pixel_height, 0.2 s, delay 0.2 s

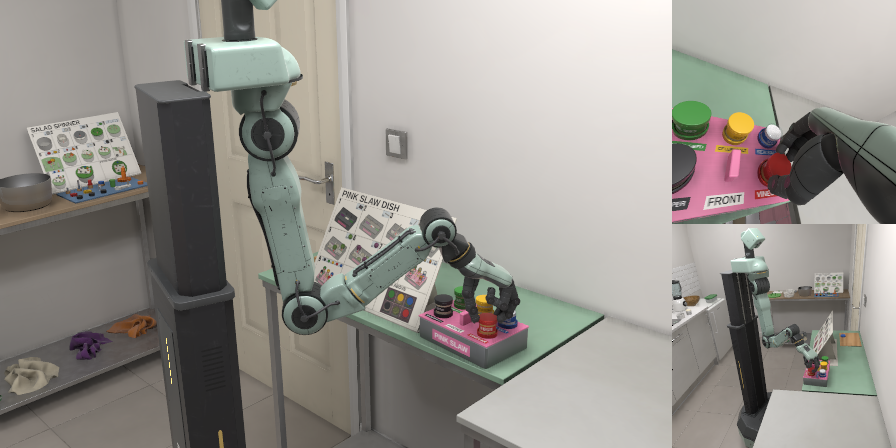R 318 780 1572, 1 100 0, 99 -1 14, 35, tips 21 28 149, 30 82 150, 7 82 149, -14 52 68. Base. Camera 891, -1 33 94, 100 4 0

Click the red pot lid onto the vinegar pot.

R487314109500500500508t500496500i500505500m500505500r500500500 B500500500
